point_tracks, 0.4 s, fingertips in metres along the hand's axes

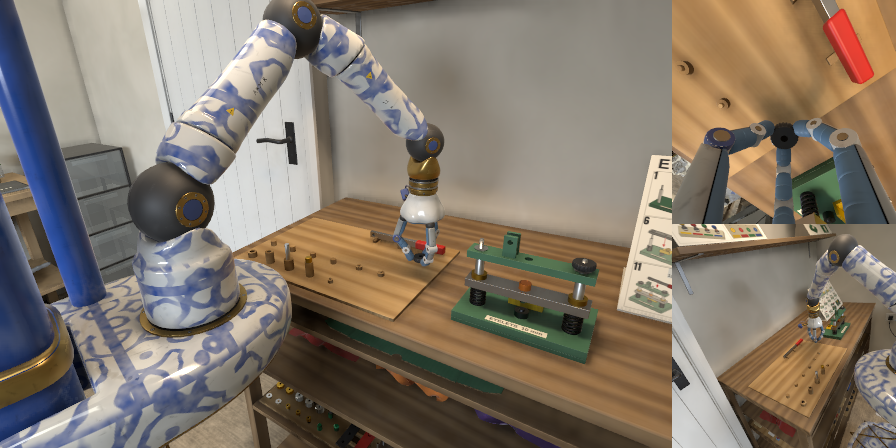R 188 70 885, 5 92 39, 96 6 -27, 25, tips 0 -21 146, 18 10 146, -18 10 146. Base. Camera 464, -6 -92 -38
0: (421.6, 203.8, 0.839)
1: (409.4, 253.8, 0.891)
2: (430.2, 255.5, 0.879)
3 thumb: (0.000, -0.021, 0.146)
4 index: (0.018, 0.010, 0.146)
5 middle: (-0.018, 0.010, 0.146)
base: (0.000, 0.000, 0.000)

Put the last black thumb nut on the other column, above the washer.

0: (435.6, 178.8, 0.783)
1: (426.6, 235.7, 0.826)
2: (439.8, 233.5, 0.832)
3 thumb: (0.000, -0.007, 0.140)
4 index: (0.000, 0.000, 0.137)
5 middle: (0.001, 0.000, 0.136)
